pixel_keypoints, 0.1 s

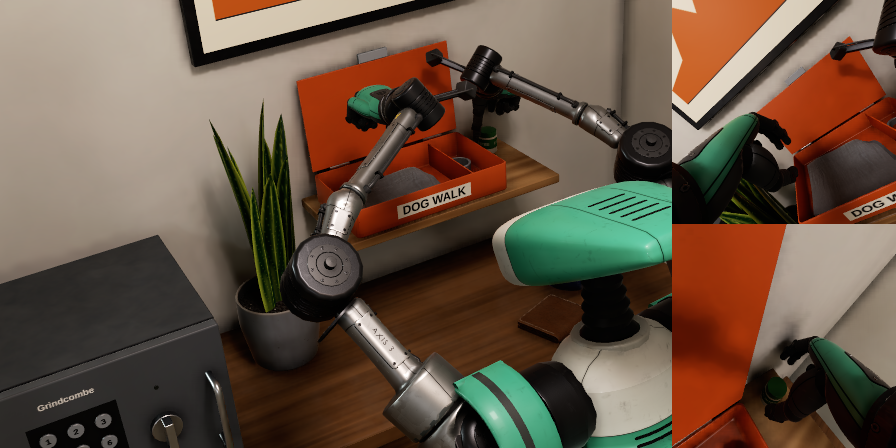R 296 -205 1909, 0 70 71, 52 -61 60, 72, tips 15 3 124, 24 90 125, 6 90 125, -10 40 66, -21 39 59. L 68 -153 1647, -12 56 82, 42 77 -47, 34, tips 15 -22 124, 24 -71 125, 6 -71 126, -10 -40 66, -21 -39 60. Base. Camera 1075, -11 -87 -48

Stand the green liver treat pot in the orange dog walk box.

R656268500639360501657325499t500500500i500499500m500500500r500500500l500500500 L550293500547384499531345501t500501500i500500500m500499499r500500500l500499499 B500500500
